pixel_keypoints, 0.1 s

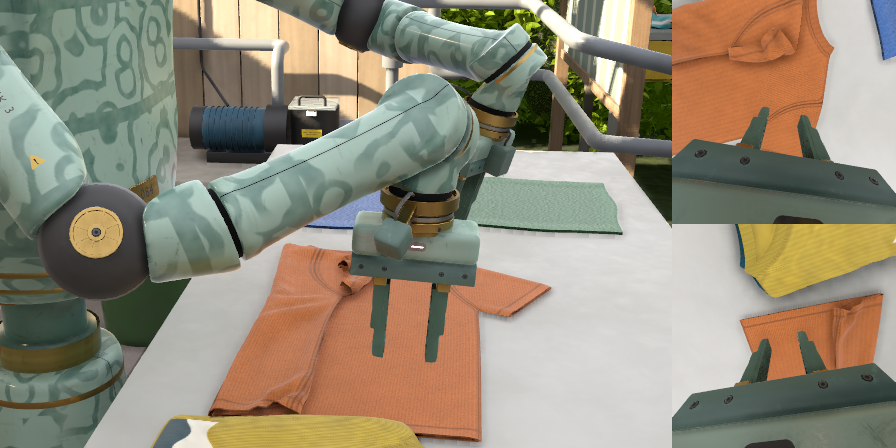R 65 112 847, -6 94 33, -99 -9 8, 38. L 149 -12 1164, -27 87 41, 57 -20 80, 41. Base. Camera 1269, 0 -94 -33

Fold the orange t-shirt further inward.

R590504497609689497548680497 L658359497645481497616494499 B500500500
